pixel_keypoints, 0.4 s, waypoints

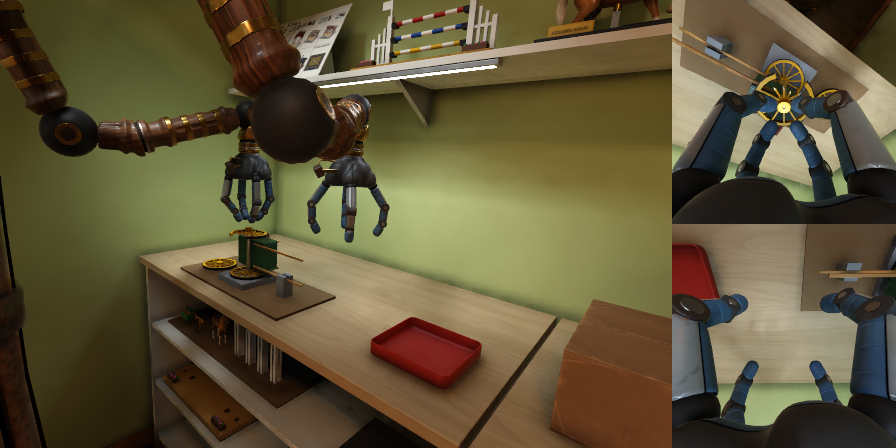R 27 11 905, -5 98 19, -4 -19 98, 131, tips 0 -76 179, 75 0 179, 0 75 179, -75 0 179. L -256 -25 1051, -5 98 19, -84 6 -53, 34, tips 0 27 179, 27 0 179, 0 -27 178, -27 0 178. Base. Camera 1185, 5 -98 -19

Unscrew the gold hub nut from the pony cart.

R513434500512514505508496496t500500500i500500500m500500500r500500500 L413440506405502508420499504t500495500i495500500m500504501r504500501 B500500500
